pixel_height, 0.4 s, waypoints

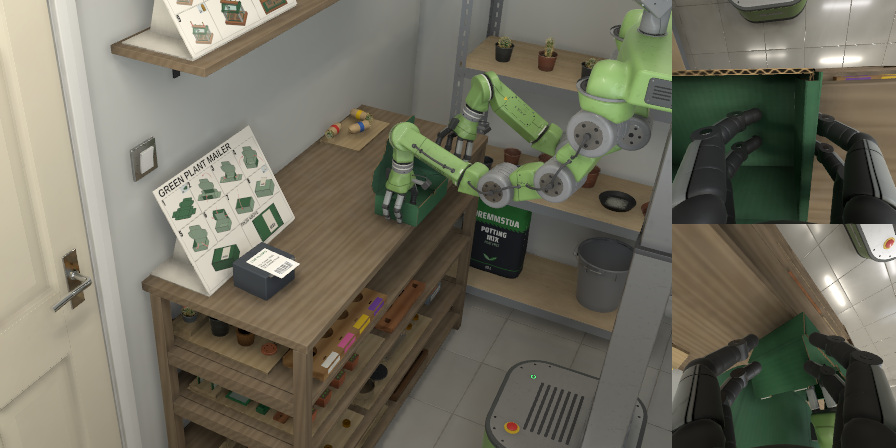R 366 1195 2200, -35 94 -1, 35 12 -93, 56, tips 18 -36 146, 18 36 146, -18 31 146, -18 -36 146. L 217 1289 2040, 1 100 4, -54 4 -84, 47, tips 19 30 147, 18 -33 147, -18 -35 148, -18 32 147. Base. Camera 1306, 1 55 84, 100 -2 0

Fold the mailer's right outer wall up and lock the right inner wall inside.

R448156113502499504500i500500500m500512501r500499501 L397212013500500500504t500499500i500495502m500500501r500498500 B500501500
